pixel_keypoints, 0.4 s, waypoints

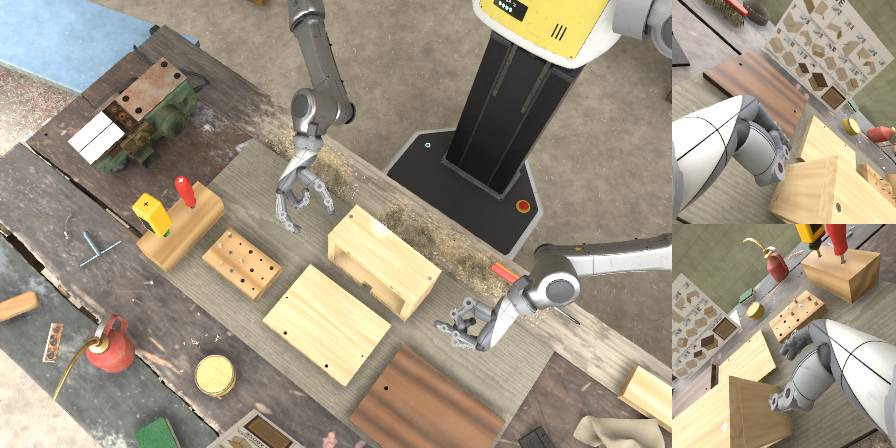R -51 -12 1260, 46 88 9, -87 43 22, 66, tips 12 10 134, 25 92 135, 7 92 135, -11 44 71. L 210 196 1174, -87 -8 48, 9 -100 0, 0, tips 23 -49 87, 18 -54 135, 6 -47 81, -11 -43 75. Base. Camera 2055, 2 -40 -92

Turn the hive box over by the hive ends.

R449416500488481502463499498t517588473i503558475m498565483r494564560 L664660500t500501499i500503499m500500500r500500497 B500500500
